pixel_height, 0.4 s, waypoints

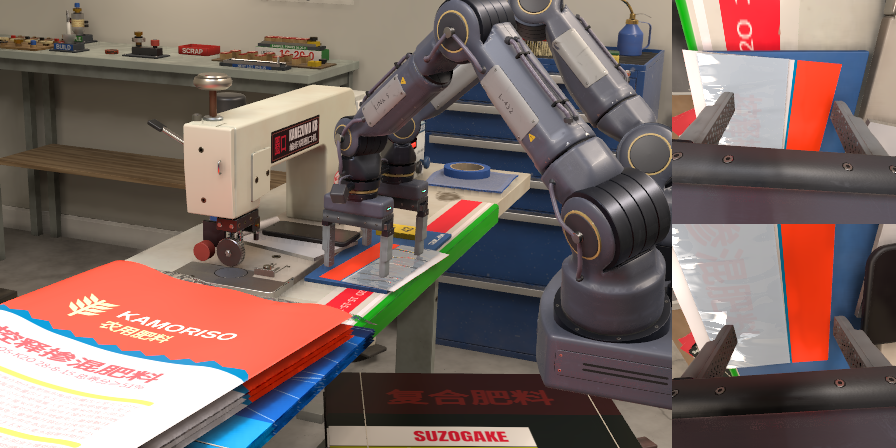R 116 561 1841, -1 100 0, -88 -1 47, 94. L 47 559 1706, -1 100 0, -88 -1 47, 94. Base. Camera 586, 1 28 96, 100 -2 0

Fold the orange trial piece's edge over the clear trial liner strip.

R391245021500500500500 L354266022500501501500 B500500500
